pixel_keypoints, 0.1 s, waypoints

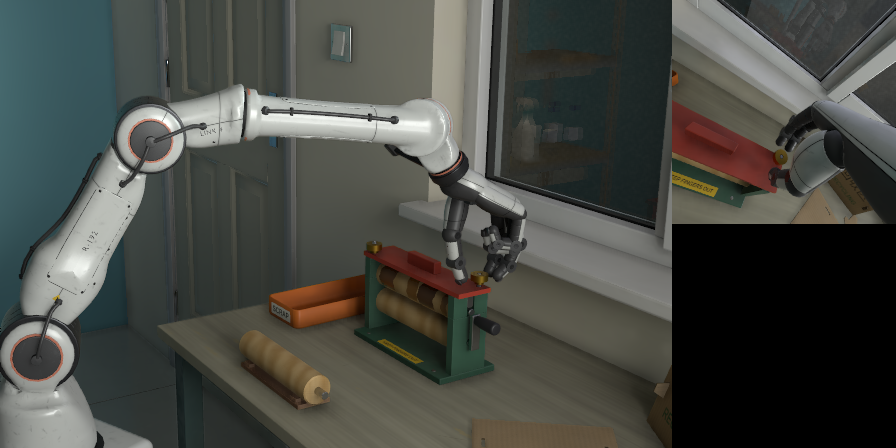R 240 77 1711, -1 96 27, 89 -11 43, 42, tips 22 34 176, 34 98 178, 9 98 178, -14 57 94, -30 55 85. Base. Camera 1485, 1 -96 -27

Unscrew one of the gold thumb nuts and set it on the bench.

R644464500627570501653564499t500506500i500495500m500496500r500500499l500500500 B500500500
